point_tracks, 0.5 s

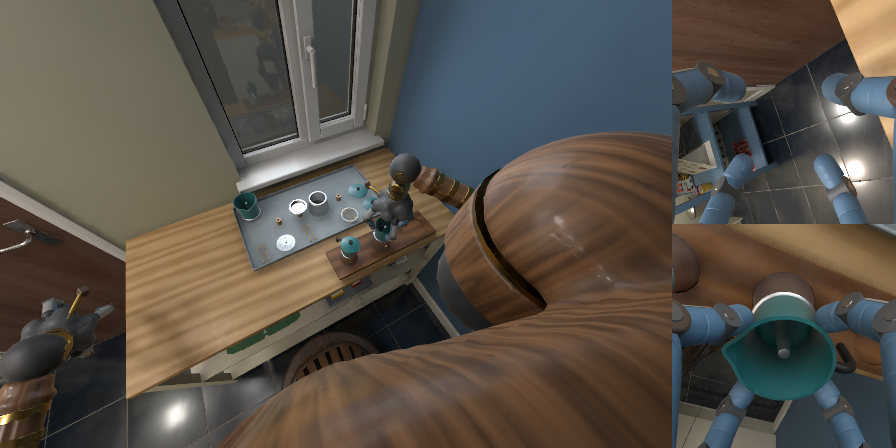R 189 6 845, 0 55 84, 100 -4 2, 74, tips 0 -47 179, 47 0 179, 1 47 178, -47 0 178. L -760 291 651, -63 12 77, 67 -41 62, 90, tips 0 55 179, 54 0 179, 0 -55 179, -54 0 179. Base. Head -29 57. Camera 859, 0 -55 -83
0: (391.6, 204.9, 0.744)
1: (372.6, 225.1, 0.844)
2: (397.5, 224.0, 0.846)
3: (0.000, -0.047, 0.179)
4: (0.047, 0.000, 0.179)
5: (0.001, 0.047, 0.178)
6: (-0.047, 0.000, 0.178)
10: (60.8, 333.9, 0.559)
11: (98.3, 310.8, 0.685)
12: (45.6, 336.9, 0.617)
13: (0.000, 0.055, 0.179)
14: (0.054, 0.000, 0.179)
15: (0.000, -0.055, 0.179)
16: (-0.054, 0.000, 0.179)
base: (0.000, 0.000, 0.000)
head: (-0.500, 0.986)

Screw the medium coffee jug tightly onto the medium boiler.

0: (392.2, 203.8, 0.740)
1: (371.8, 224.2, 0.839)
2: (399.0, 223.2, 0.841)
3: (0.000, -0.052, 0.178)
4: (0.052, 0.001, 0.179)
5: (0.000, 0.052, 0.179)
6: (-0.052, 0.000, 0.178)
10: (60.9, 333.8, 0.559)
11: (98.4, 310.8, 0.685)
12: (45.7, 336.8, 0.617)
14: (0.054, 0.000, 0.178)
15: (0.000, -0.054, 0.179)
16: (-0.054, 0.000, 0.178)
